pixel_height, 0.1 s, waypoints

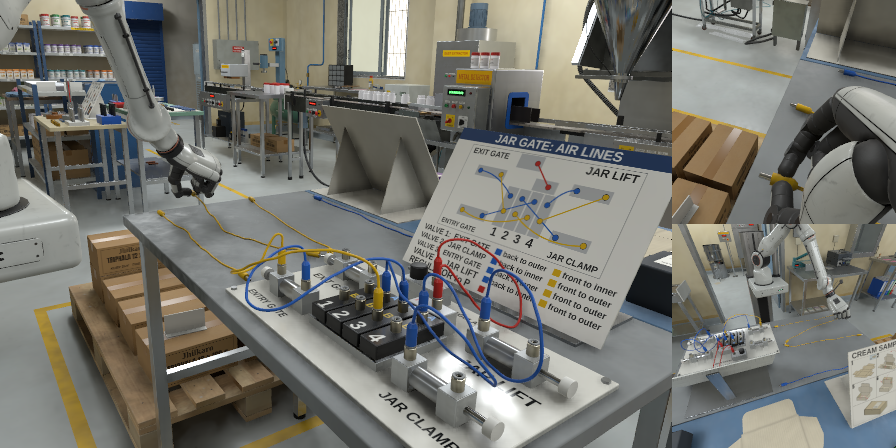R -377 351 1381, -25 89 39, 84 -1 55, 0, tips 25 52 154, 27 78 156, 10 64 89, -14 61 79, -31 59 72. Base. Camera 390, 1 29 96, 100 -2 0

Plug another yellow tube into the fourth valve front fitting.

R193205011500500500500t503523487i504479487m500499500r500500500l501499501 B500500500
